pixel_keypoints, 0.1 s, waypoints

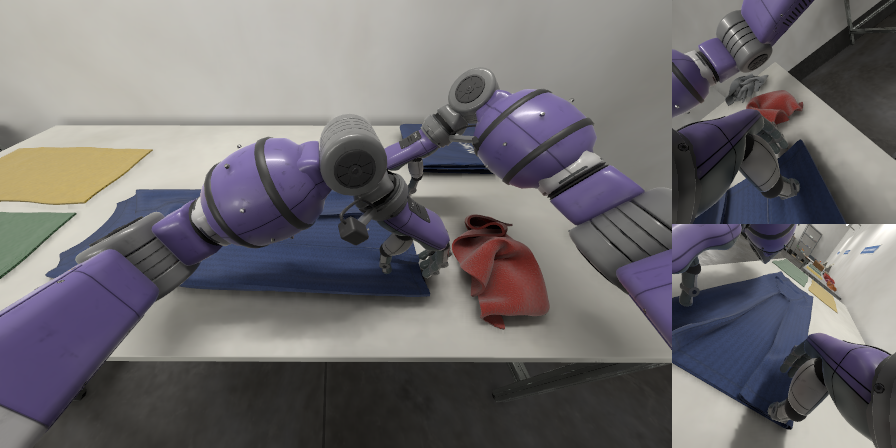R 128 -69 509, 0 70 72, -100 -3 3, 49, tips 14 15 124, 21 79 125, 4 79 125, -13 80 122. L 119 73 372, -1 70 71, -100 -2 1, 50, tips 14 -15 124, 21 -79 125, 4 -79 125, -13 -80 122. Base. Head 0 46. Camera 1159, 0 -70 -72

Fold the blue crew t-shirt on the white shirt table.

R565381507570456506537455506t500501500i500500500m500500500r500500500 L594490505550565506594567505t500500500i500500500m500500500r500500500 B500500500 E499500
